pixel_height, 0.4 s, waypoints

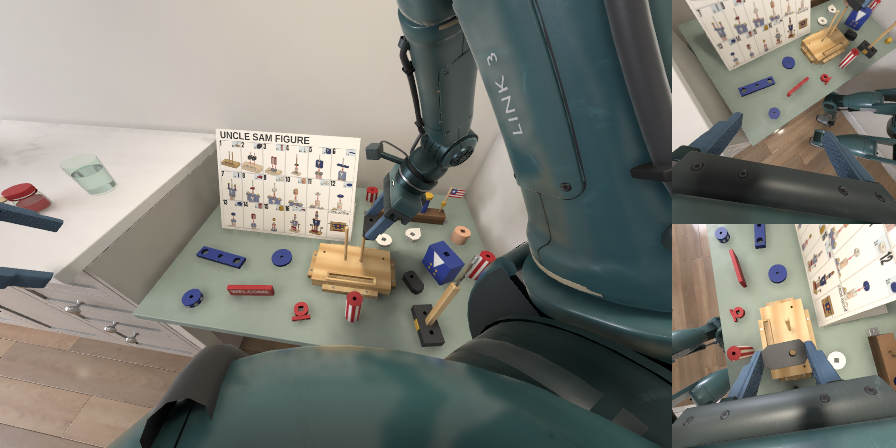R 79 340 340, -43 90 7, 14 -1 99, 56. L -413 248 197, 46 82 33, 58 0 -81, 110. Base. Head -26 45. Camera 532, 0 71 70, 100 0 0

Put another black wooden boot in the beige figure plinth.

R366225180500500500490 L042247284 B500500500
